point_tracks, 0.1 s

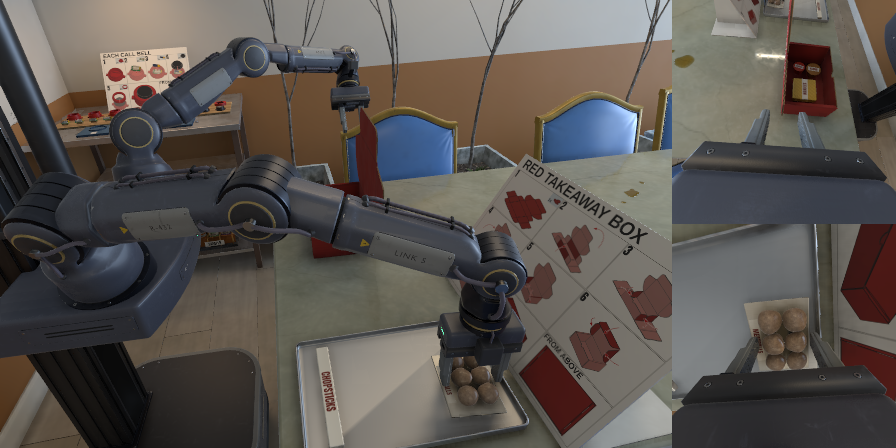R 217 242 630, 5 85 53, 100 -7 3, 74. L 51 -278 1131, 11 96 -25, -99 9 -8, 40. Base. Camera 571, -5 -85 -52
0: (481.1, 319.9, 0.567)
1: (441.1, 375.8, 0.629)
2: (498.7, 371.0, 0.631)
10: (347.9, 90.0, 1.161)
11: (342.4, 127.2, 1.128)
12: (363.1, 125.7, 1.133)
base: (0.000, 0.000, 0.000)

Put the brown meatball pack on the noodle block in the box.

0: (480.2, 320.7, 0.568)
1: (440.5, 376.4, 0.631)
2: (498.0, 371.6, 0.633)
10: (347.9, 89.9, 1.161)
11: (342.4, 127.2, 1.128)
12: (363.1, 125.7, 1.133)
